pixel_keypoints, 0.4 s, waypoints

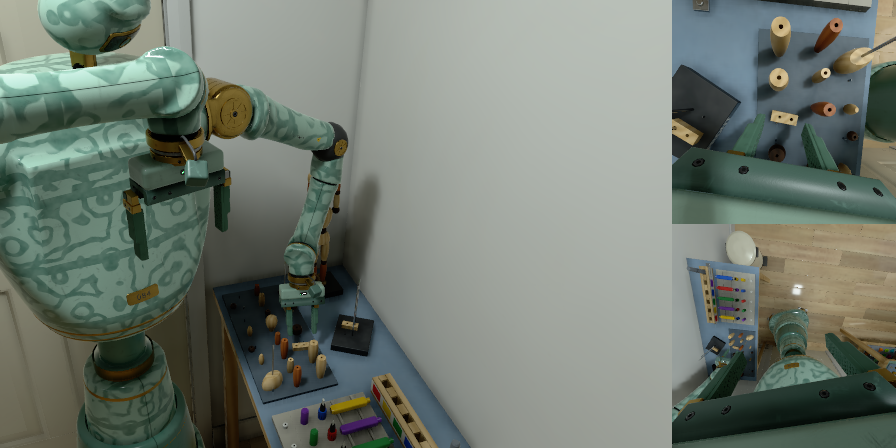R -208 15 792, -7 85 52, -74 30 -60, 110. L -88 273 1508, -1 97 24, -97 5 -22, 52. Base. Camera 1080, 7 -85 -51

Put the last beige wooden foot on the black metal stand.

R341395500 L463609515451674514477670515 B500500500
